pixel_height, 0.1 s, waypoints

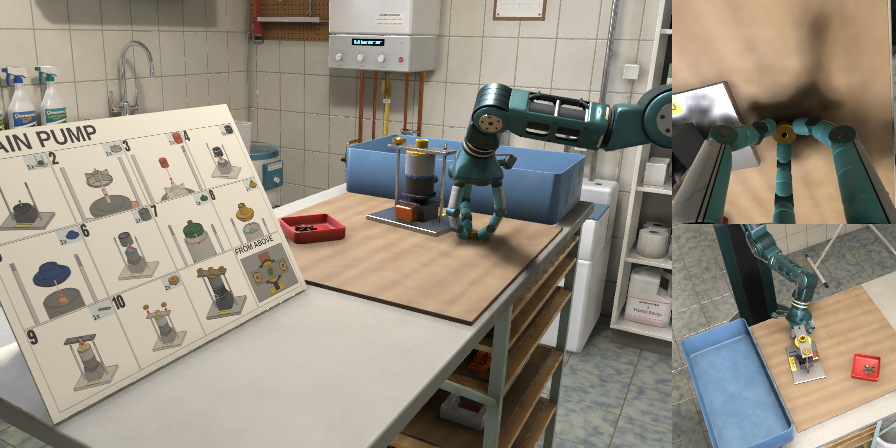R 257 348 1135, 0 100 0, 9 0 -100, 23, tips 0 -19 152, 18 10 152, -17 10 152. Base. Camera 371, 1 29 96, 100 -2 0

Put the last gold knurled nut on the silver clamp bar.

R470229024500500500486t500511496i487492494m514492493 B500500500
